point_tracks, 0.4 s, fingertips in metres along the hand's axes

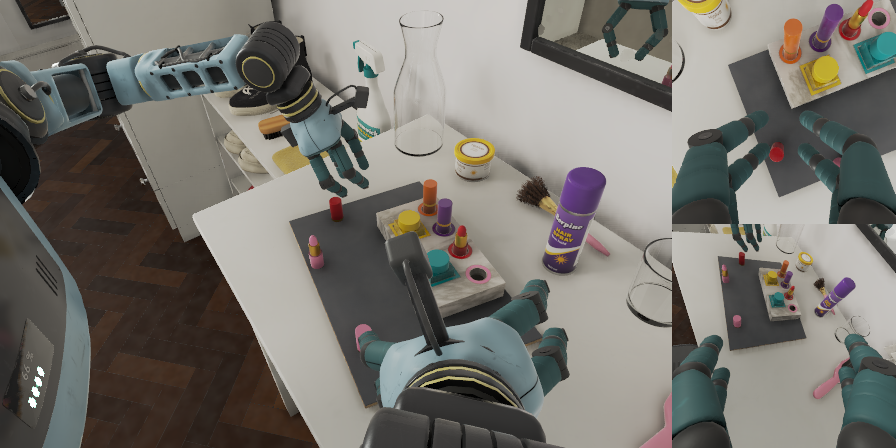R 91 88 361, 24 -4 97, 91 -34 -24, 112, tips 19 -66 131, 19 66 131, -19 66 131, -19 -66 131. L 24 -75 752, 51 64 58, -5 70 -72, 29, tips 19 22 131, 19 -22 131, -19 -22 131, -19 22 131. Camera 572, -10 -72 -69
0: (458.6, 405.8, 0.244)
1: (375.2, 364.6, 0.376)
2: (546.4, 314.8, 0.345)
3 thumb: (0.019, -0.066, 0.131)
4 index: (0.019, 0.066, 0.131)
5 middle: (-0.019, 0.066, 0.131)
6 ring: (-0.019, -0.066, 0.131)
10: (309.3, 115.9, 0.683)
11: (350.2, 184.7, 0.735)
12: (351.1, 165.3, 0.770)
13 thumb: (0.019, 0.022, 0.131)
14 index: (0.019, -0.022, 0.131)
15 middle: (-0.019, -0.022, 0.131)
16 ring: (-0.019, 0.022, 0.131)

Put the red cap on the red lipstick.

0: (459.0, 406.0, 0.244)
1: (375.6, 364.8, 0.376)
2: (546.9, 315.0, 0.345)
10: (301.2, 130.2, 0.710)
11: (341.4, 194.8, 0.764)
12: (341.3, 175.7, 0.799)
13 thumb: (0.019, 0.023, 0.131)
14 index: (0.019, -0.023, 0.131)
16 ring: (-0.019, 0.023, 0.131)
